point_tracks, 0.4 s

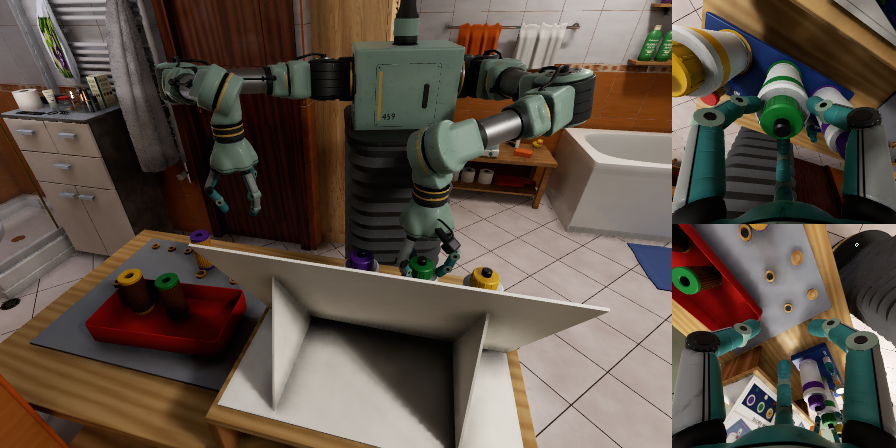R -207 -45 758, 2 83 55, 96 -16 21, 61, tips 0 -39 147, 34 19 146, -33 19 146. L 163 82 666, 2 83 56, -75 38 -54, 58, tips 0 37 146, 32 -19 147, -32 -19 146. Base. Camera 626, -2 -83 -55
0: (231.6, 151.4, 0.691)
1: (222.8, 205.5, 0.749)
2: (260.2, 200.0, 0.766)
3: (0.000, -0.039, 0.147)
4: (0.034, 0.019, 0.146)
5: (-0.033, 0.019, 0.146)
10: (426.5, 212.7, 0.600)
11: (406.1, 274.2, 0.645)
12: (430.8, 256.2, 0.687)
13: (0.000, 0.037, 0.146)
14: (0.032, -0.019, 0.147)
15: (-0.032, -0.019, 0.146)
base: (0.000, 0.000, 0.000)

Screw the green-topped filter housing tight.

0: (231.6, 151.3, 0.691)
1: (222.7, 205.5, 0.749)
2: (260.3, 199.9, 0.766)
3: (0.000, -0.039, 0.146)
10: (426.5, 212.9, 0.599)
11: (428.2, 278.1, 0.635)
12: (410.6, 252.7, 0.698)
